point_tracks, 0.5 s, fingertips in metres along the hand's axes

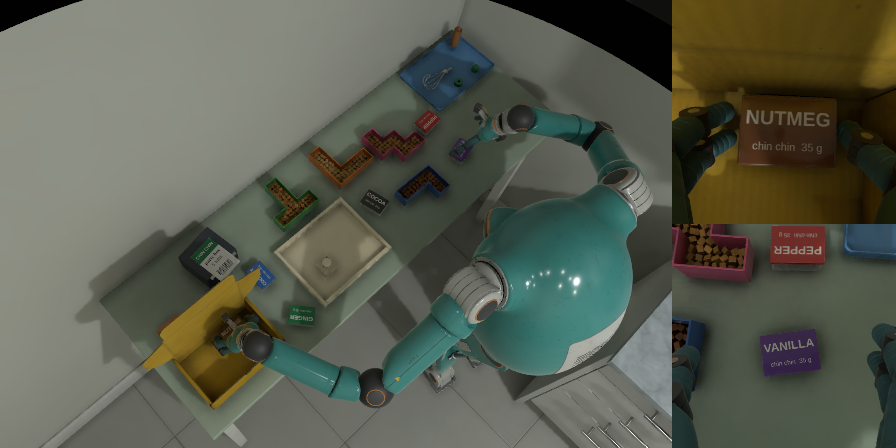R 395 -265 1894, -42 8 91, 62 -70 35, 126, tips 0 -75 146, 12 74 147, -12 74 147. L -278 288 1702, -40 0 92, 72 -62 31, 77, tips 0 50 146, 12 -45 147, -12 -45 146. Base. Camera 1714, 5 -40 -91
0: (492.1, 126.3, 1.786)
1: (452.9, 151.0, 1.869)
2: (479.6, 119.3, 1.920)
3 thumb: (0.000, -0.075, 0.146)
4 index: (0.012, 0.074, 0.147)
5 middle: (-0.012, 0.074, 0.147)
10: (243.6, 337.1, 1.592)
11: (245.7, 317.8, 1.718)
12: (217.9, 342.0, 1.687)
13 thumb: (0.000, 0.050, 0.146)
14 index: (0.012, -0.045, 0.147)
15 middle: (-0.012, -0.045, 0.146)
base: (0.000, 0.000, 0.000)

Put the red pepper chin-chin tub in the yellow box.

10: (243.9, 336.6, 1.582)
11: (246.1, 317.1, 1.707)
12: (218.0, 341.6, 1.677)
13 thumb: (0.000, 0.048, 0.146)
14 index: (0.012, -0.047, 0.147)
15 middle: (-0.012, -0.046, 0.146)
